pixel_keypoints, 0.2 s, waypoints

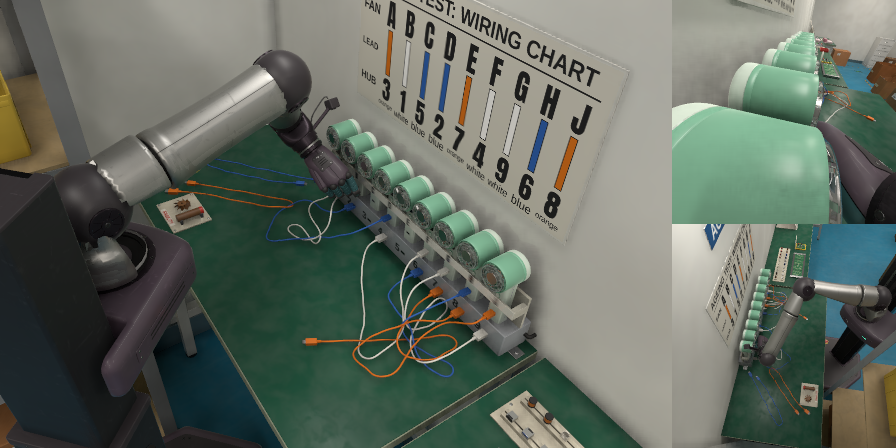R 39 -76 1349, 45 53 72, 45 56 -69, 1, tips 15 35 106, 18 57 110, 6 45 63, -10 43 55, -22 42 51. Base. Camera 901, 1 -75 -66

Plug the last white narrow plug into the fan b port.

R497400502518445501521450504t504518489i504481486m500500500r500500500l501500500 B500500500
